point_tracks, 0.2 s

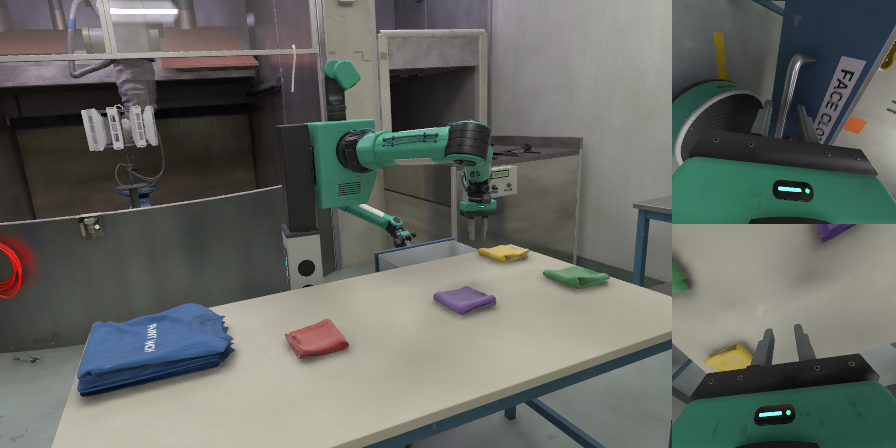R 482 40 1527, 7 97 24, -98 10 -15, 30. L 362 157 2143, 33 71 -62, 15 -69 -71, 34. Base. Camera 1383, -7 -97 -23
0: (477.1, 200.0, 1.498)
1: (483.7, 233.9, 1.531)
2: (469.9, 235.5, 1.523)
10: (400.4, 237.5, 2.217)
11: (412.5, 252.4, 2.124)
12: (409.5, 259.5, 2.162)
base: (0.000, 0.000, 0.000)

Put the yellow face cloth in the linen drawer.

0: (477.9, 200.0, 1.497)
1: (487.2, 233.6, 1.531)
2: (467.9, 235.8, 1.520)
10: (399.6, 236.6, 2.223)
11: (411.6, 251.4, 2.130)
12: (408.6, 258.5, 2.168)
